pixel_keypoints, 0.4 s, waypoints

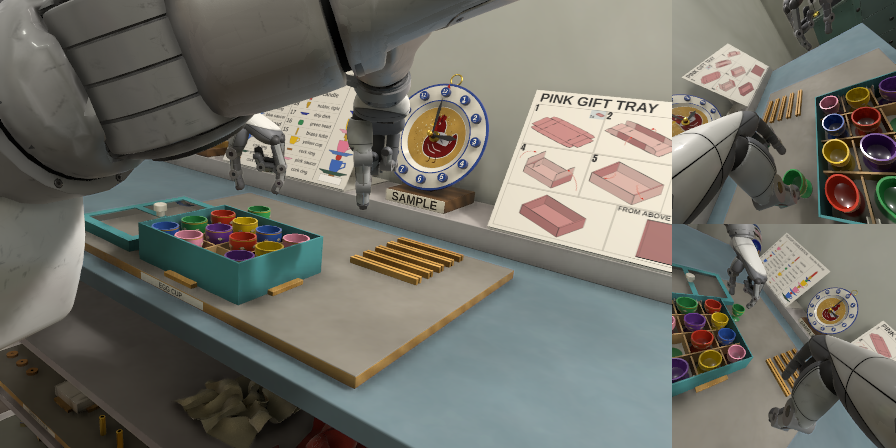R 37 -43 733, -6 96 29, 14 -28 95, 29, tips 13 19 134, 16 82 136, 7 47 80, -11 44 71. L -141 -71 978, -7 95 29, -99 -11 12, 31, tips 13 -18 134, 16 -84 135, 7 -47 80, -11 -44 71. Camera 349, 7 -95 -29

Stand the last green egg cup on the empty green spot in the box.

R534316499524456502528445496t500499500i500500500m500500500r500500499 L425352522409448522438453521t500500500i500500500m500500499r500500500
